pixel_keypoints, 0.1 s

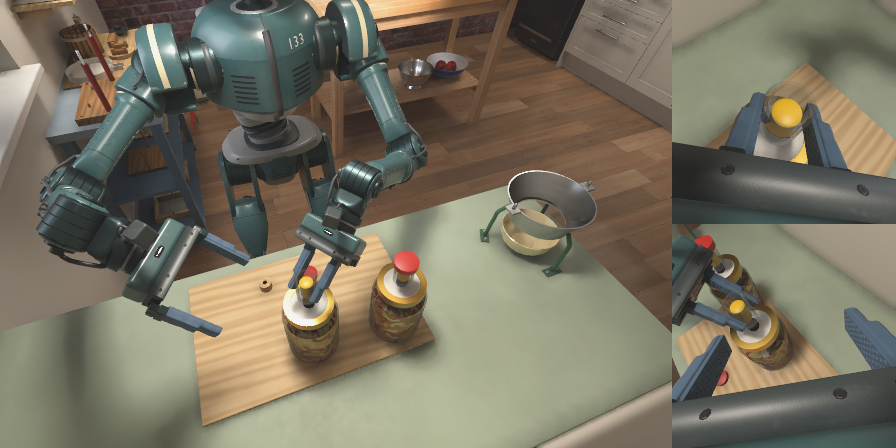R -159 98 522, 81 48 35, -17 75 -64, 108. L -53 112 618, -46 89 3, -82 -43 38, 37. Base. Camera 1567, -1 -65 -76

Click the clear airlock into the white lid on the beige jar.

R310544500 L500504504460588498478605510
